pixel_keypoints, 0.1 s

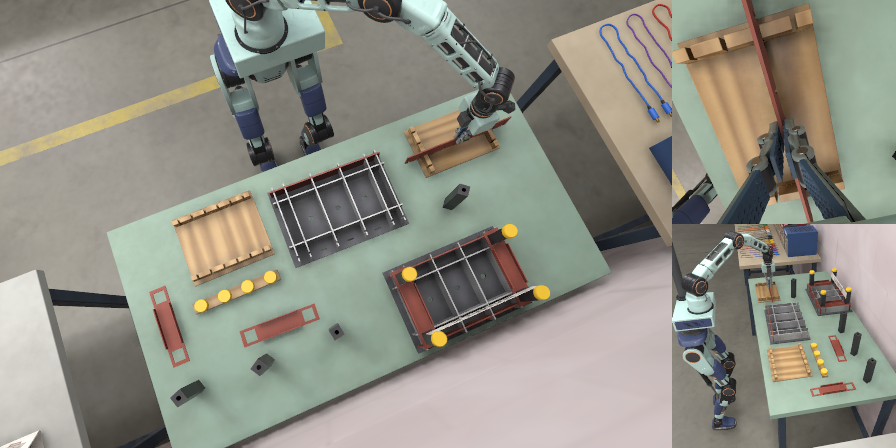R 381 -266 1245, -2 22 98, 39 90 -19, 3. Base. Camera 2031, 2 -22 -98

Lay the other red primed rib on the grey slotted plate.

R639336476624361478626367479
